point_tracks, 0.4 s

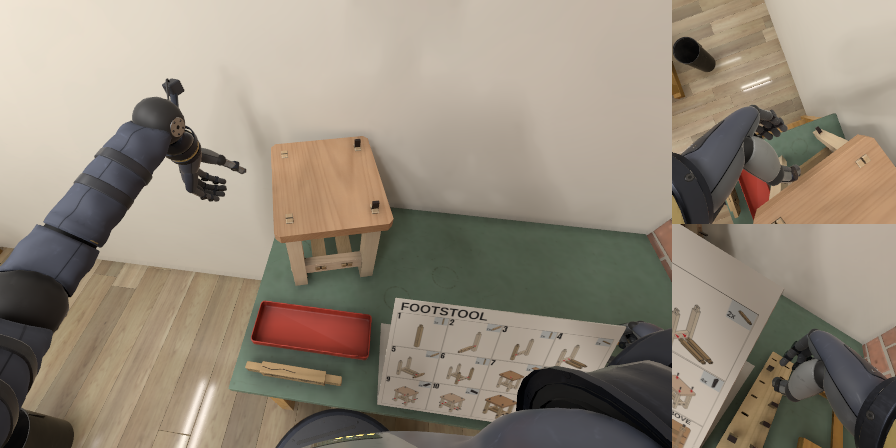R 581 268 673, -23 53 81, 4 -83 56, 10, tips 15 29 124, 15 65 125, 6 43 74, -10 40 66, -21 39 59. L -239 -107 712, 63 19 75, 76 -32 -56, 58, tips 15 -10 124, 21 -84 125, 4 -83 125, -12 -84 122, -28 -86 110. Base. Head -14 54. Camera 843, 0 -59 -80
0: (669.3, 334.9, 0.575)
1: (610.7, 356.2, 0.665)
2: (604.5, 341.4, 0.681)
3: (0.015, 0.029, 0.124)
4: (0.015, 0.065, 0.125)
5: (0.006, 0.043, 0.074)
6: (-0.010, 0.040, 0.066)
7: (-0.021, 0.039, 0.059)
10: (175.1, 157.4, 0.622)
11: (239.2, 168.4, 0.690)
12: (219.3, 182.5, 0.734)
13: (0.015, -0.010, 0.124)
14: (0.021, -0.084, 0.125)
15: (0.004, -0.083, 0.125)
16: (-0.012, -0.084, 0.122)
17: (-0.028, -0.086, 0.110)
base: (0.000, 0.000, 0.000)
head: (-0.238, 0.935)

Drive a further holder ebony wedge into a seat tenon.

0: (668.4, 389.3, 0.564)
1: (606.8, 399.6, 0.657)
2: (602.3, 383.7, 0.673)
4: (0.015, 0.064, 0.125)
5: (0.007, 0.043, 0.074)
7: (-0.021, 0.040, 0.060)
10: (175.0, 157.4, 0.622)
11: (239.1, 168.4, 0.690)
12: (219.2, 182.5, 0.734)
